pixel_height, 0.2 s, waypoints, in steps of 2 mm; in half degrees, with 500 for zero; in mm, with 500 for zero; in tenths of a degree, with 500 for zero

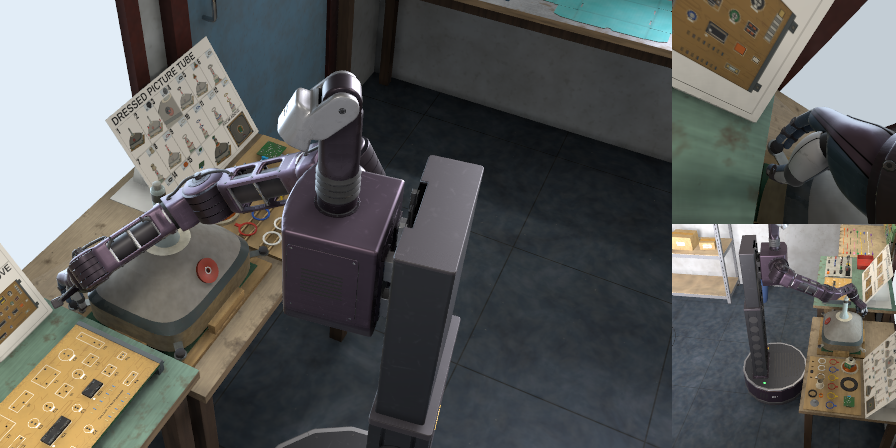R -500 1280 1060, 0 100 0, -69 0 73, 30, tips 13 18 104, 20 61 106, 5 61 106, -8 34 56, -18 33 50. Base. Camera 2067, 2 70 72, 100 -3 0

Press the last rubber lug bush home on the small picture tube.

R071286418500500500499t500499501i500500500m500499500r500500499l500500500 B500501500
